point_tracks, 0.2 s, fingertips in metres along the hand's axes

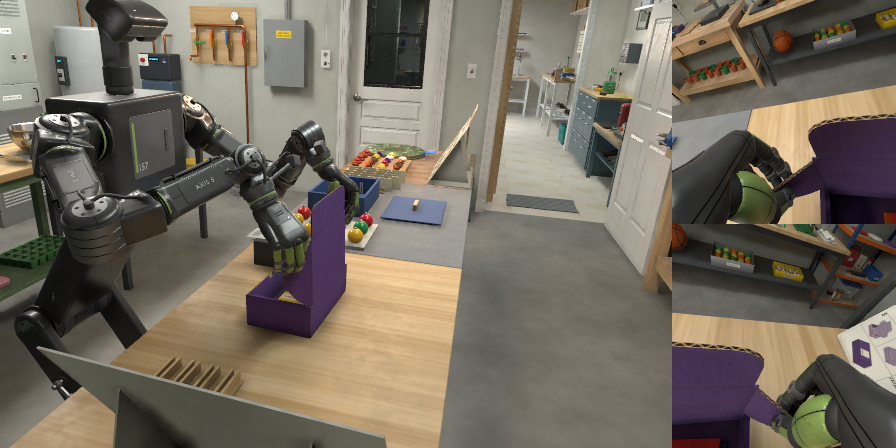R -82 80 1031, 6 82 57, 67 39 -64, 0, tips 13 39 125, 20 52 126, 4 52 124, -12 51 122, -28 49 109. L 11 -14 1292, -12 99 9, -98 -9 -20, 0, tips 15 -43 121, 22 -57 124, 4 -58 124, -13 -53 122, -27 -56 109. Base. Camera 617, 3 -94 -34
0: (287.6, 213.0, 0.963)
1: (291.4, 260.0, 1.038)
2: (297.5, 264.3, 1.025)
3 thumb: (0.013, 0.039, 0.125)
4 index: (0.020, 0.052, 0.126)
5 middle: (0.004, 0.052, 0.124)
6 ring: (-0.012, 0.051, 0.122)
7 little: (-0.028, 0.049, 0.109)
10: (344.7, 170.5, 1.281)
11: (335.3, 217.3, 1.290)
12: (343.0, 218.0, 1.294)
13 thumb: (0.015, -0.043, 0.121)
14 index: (0.022, -0.057, 0.124)
15 middle: (0.004, -0.058, 0.124)
16 ring: (-0.013, -0.053, 0.122)
17 little: (-0.027, -0.056, 0.109)
base: (0.000, 0.000, 0.000)

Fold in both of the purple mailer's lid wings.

0: (286.1, 211.4, 0.977)
1: (290.7, 256.8, 1.054)
2: (295.7, 261.6, 1.040)
3 thumb: (0.018, 0.062, 0.115)
4 index: (0.020, 0.041, 0.121)
5 middle: (0.004, 0.049, 0.122)
6 ring: (-0.012, 0.048, 0.120)
7 little: (-0.028, 0.050, 0.109)
10: (340.5, 171.9, 1.273)
11: (330.8, 218.9, 1.278)
12: (338.3, 219.7, 1.285)
13 thumb: (0.018, -0.055, 0.117)
14 index: (0.021, -0.046, 0.120)
15 middle: (0.004, -0.053, 0.122)
17 little: (-0.027, -0.055, 0.109)
